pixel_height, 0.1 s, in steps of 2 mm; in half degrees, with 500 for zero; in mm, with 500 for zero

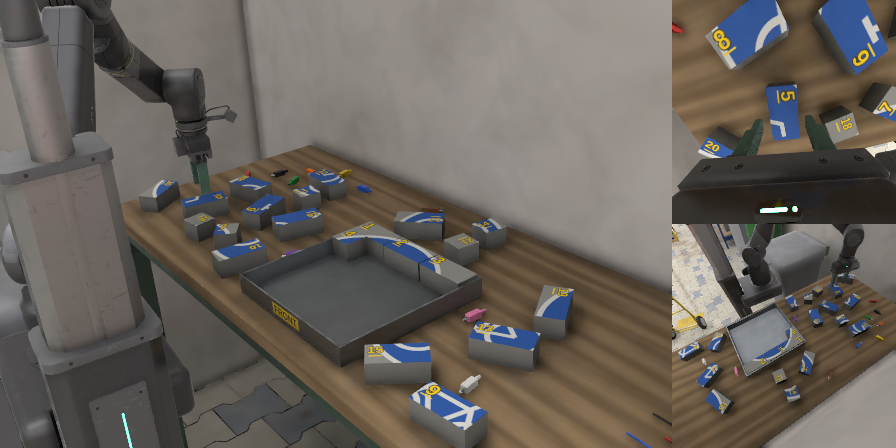R -348 627 1558, 0 100 0, 39 0 -92, 60. Camera 1555, -3 43 90, 100 7 0

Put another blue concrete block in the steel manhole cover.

R202192452
